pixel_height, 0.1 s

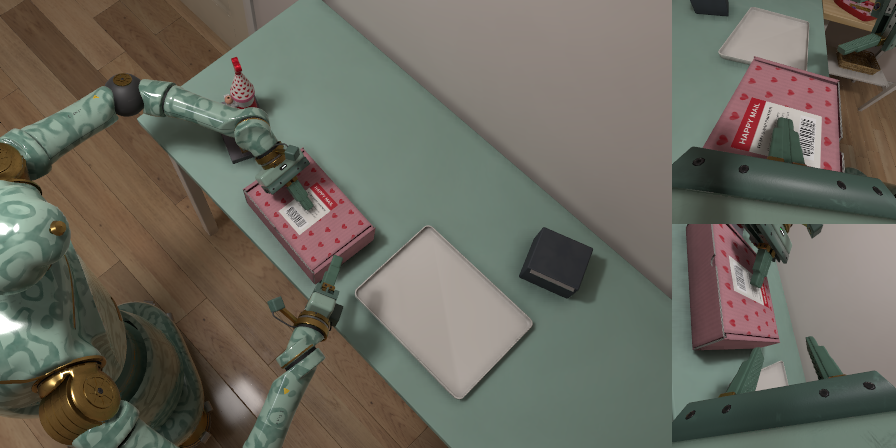R 4 1283 420, 28 26 92, 25 -95 19, 60. L -54 1345 597, 55 61 -57, -73 2 -68, 0. Base. Camera 1439, 1 93 38, 100 -1 0

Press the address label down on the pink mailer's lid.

R331269157500500500500 L306204091501500500500 B500500500
